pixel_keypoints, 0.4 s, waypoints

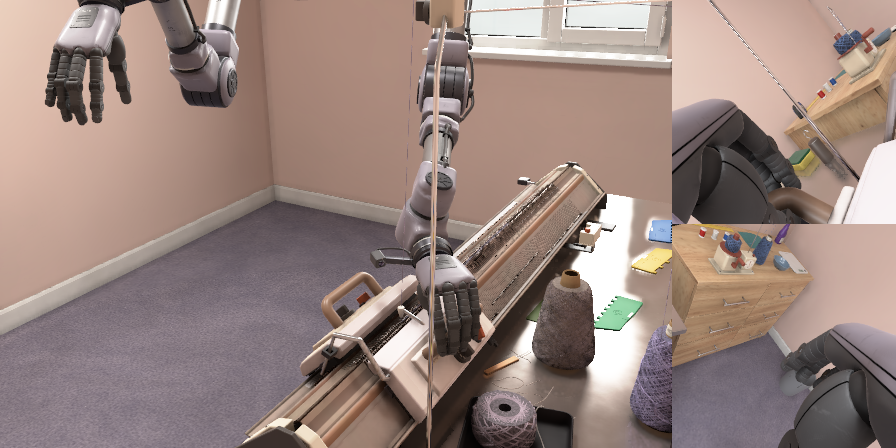R -328 -172 942, 4 92 38, -14 38 -91, 96, tips 15 -12 123, 26 105 124, 5 106 125, -16 106 122, -40 102 103. L 153 173 926, 13 97 -20, -5 20 98, 8, tips 9 -29 124, 21 -54 125, 5 -50 124, -11 -49 122, -29 -50 110. Base. Camera 666, -4 -92 -38

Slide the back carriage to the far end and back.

R258192500 L593519507602643521609640493t508511500i501484501m500477501r498477501l496481501 B500500500
